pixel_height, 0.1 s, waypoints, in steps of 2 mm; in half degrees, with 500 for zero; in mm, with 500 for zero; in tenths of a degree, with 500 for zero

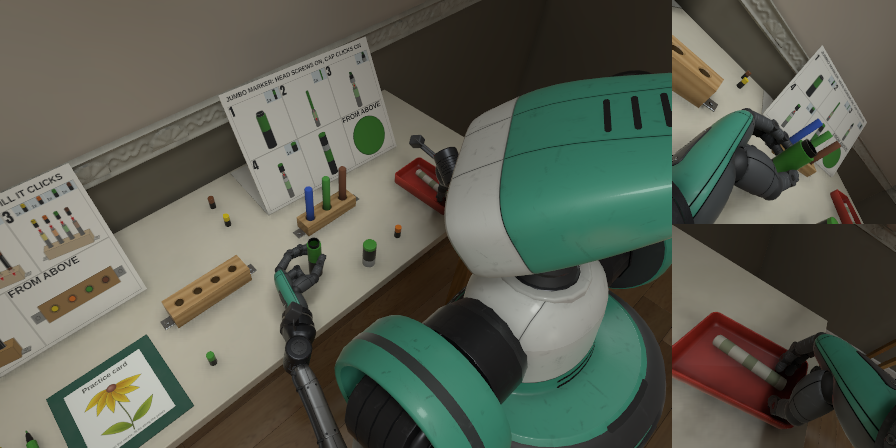R 264 833 822, -13 98 15, 73 -1 69, 33, tips 15 24 124, 24 70 125, 6 74 126, -10 41 64, -22 40 58. L -58 794 605, 56 0 83, 83 0 -56, 23, tips 14 -27 124, 23 -64 125, 6 -64 124, -11 -43 56, -22 -42 51. Base. Camera 1663, -1 75 66, 100 1 0

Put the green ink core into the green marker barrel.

R449182431501500501499t500499500i501500500m500497500r500500501l500500500 L312255433499500500485t501461482i497520492m499520490r500500500l501500500 B500500500
